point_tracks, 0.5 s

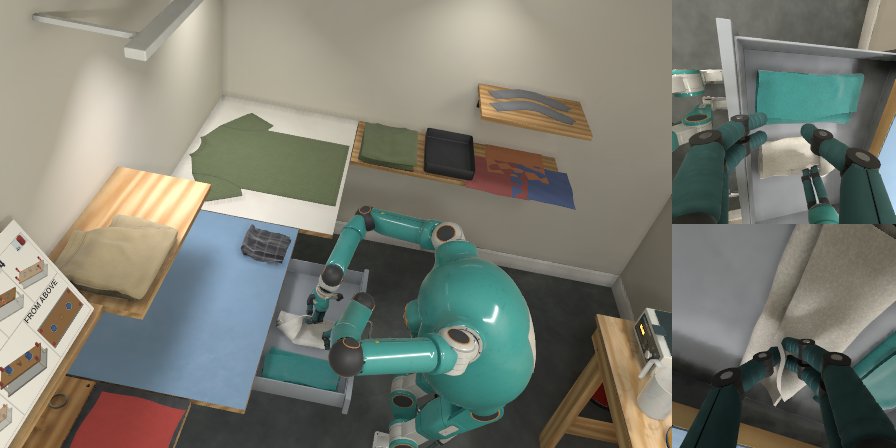R -91 335 2070, -34 70 63, 34 72 -61, 0, tips 0 -10 146, 12 6 147, -12 5 148. L 1 401 1860, -33 70 63, -93 -35 -10, 36, tips 0 27 145, 12 -26 146, -12 -26 146. Base. Camera 2351, 13 -75 -64
0: (320.3, 296.2, 1.994)
1: (308.6, 314.7, 2.076)
2: (310.4, 319.3, 2.063)
3: (0.000, -0.010, 0.146)
4: (0.012, 0.006, 0.147)
5: (-0.012, 0.005, 0.148)
10: (348.2, 326.1, 1.784)
11: (327.1, 345.3, 1.857)
12: (343.5, 351.0, 1.863)
13: (0.000, 0.027, 0.145)
14: (0.012, -0.026, 0.146)
15: (-0.012, -0.026, 0.146)
base: (0.000, 0.000, 0.000)

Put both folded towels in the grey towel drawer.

0: (318.7, 293.5, 1.990)
1: (303.4, 310.5, 2.069)
2: (305.4, 315.3, 2.059)
3: (0.000, 0.005, 0.140)
4: (0.012, -0.003, 0.143)
5: (-0.012, -0.008, 0.142)
10: (348.3, 326.1, 1.784)
11: (327.1, 345.3, 1.857)
12: (343.6, 351.0, 1.863)
15: (-0.012, -0.027, 0.146)
